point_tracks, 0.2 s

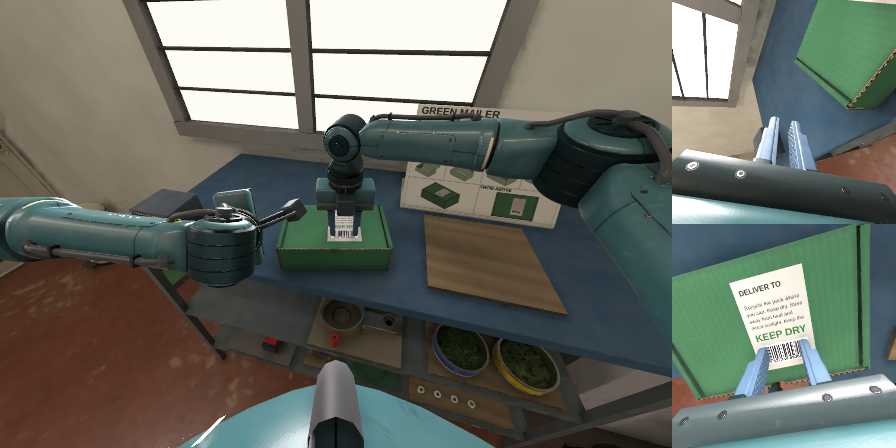R 18 12 518, 0 73 68, 100 0 -1, 40. L -165 -12 438, -23 -19 95, 12 97 22, 14. Base. Head 0 40. Camera 1248, 0 -77 -64
0: (344.4, 183.0, 0.436)
1: (329.7, 228.2, 0.518)
2: (356.3, 228.3, 0.518)
10: (237.4, 230.2, 0.323)
11: (250.1, 225.3, 0.441)
12: (246.5, 207.9, 0.434)
base: (0.000, 0.000, 0.000)
head: (-0.001, 0.700)

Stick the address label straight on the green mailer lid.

0: (344.2, 186.0, 0.439)
1: (329.8, 230.8, 0.521)
2: (356.2, 230.8, 0.520)
10: (237.6, 230.2, 0.323)
11: (250.2, 225.3, 0.442)
12: (246.6, 207.9, 0.434)
